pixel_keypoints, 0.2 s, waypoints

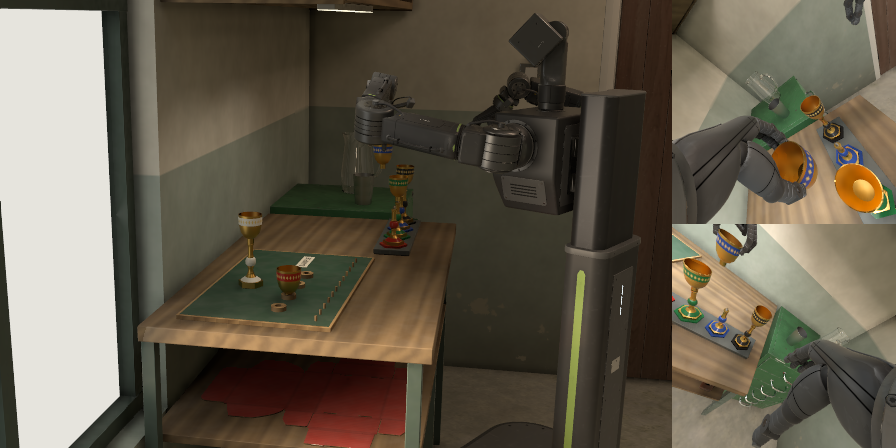R 446 -249 2643, -1 97 23, -90 -11 42, 81, tips 13 -10 103, 18 89 104, 3 90 105, -11 90 102, -24 88 86. L 136 -225 2490, -1 97 22, 4 22 -97, 48, tips 13 -9 105, 20 -70 106, 5 -69 105, -9 -34 50, -18 -34 46. Base. Camera 1394, 1 -97 -23

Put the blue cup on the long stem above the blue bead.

Rt500500500 L557335519556398523556395516t500495500i500503500m500502500r500500500l500499500 B500500500
